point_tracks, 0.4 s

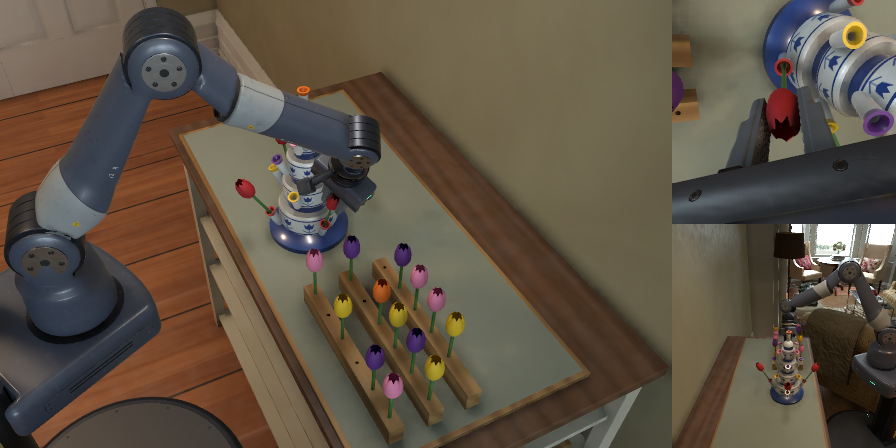R -4 -41 1307, -18 40 90, -72 -68 16, 25. Base. Camera 1075, 0 -71 -70
0: (345.1, 171.2, 1.199)
1: (341.5, 209.0, 1.304)
2: (324.4, 192.9, 1.311)
base: (0.000, 0.000, 0.000)

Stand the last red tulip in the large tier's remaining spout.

0: (343.7, 175.0, 1.213)
1: (339.9, 211.6, 1.318)
2: (323.8, 196.6, 1.325)
